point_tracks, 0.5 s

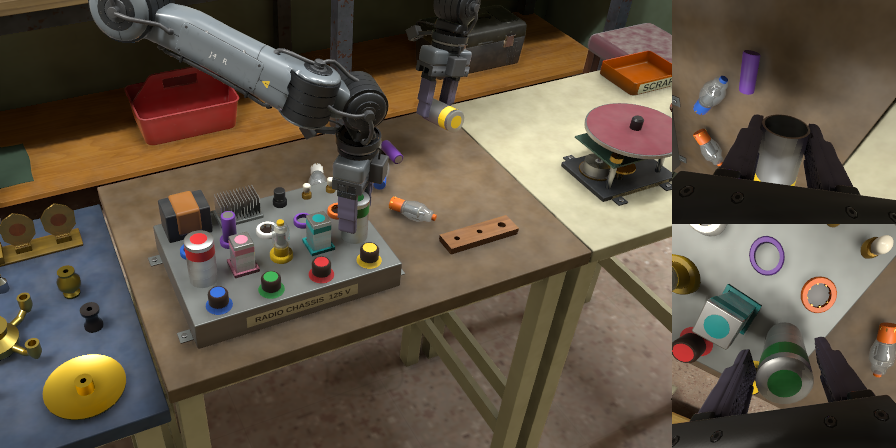R 32 -20 1240, -2 77 64, 35 -60 72, 63. L 194 -228 1503, -16 90 40, 83 -10 55, 43. Base. Camera 880, 2 -77 -64
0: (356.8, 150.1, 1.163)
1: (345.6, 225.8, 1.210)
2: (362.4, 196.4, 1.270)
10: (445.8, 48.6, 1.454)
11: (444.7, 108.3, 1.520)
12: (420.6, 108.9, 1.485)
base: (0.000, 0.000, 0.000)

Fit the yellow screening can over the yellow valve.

0: (357.9, 125.5, 1.139)
1: (346.4, 203.7, 1.187)
2: (363.5, 174.7, 1.246)
10: (441.8, 64.4, 1.400)
11: (433.5, 130.8, 1.410)
12: (408.1, 121.1, 1.397)
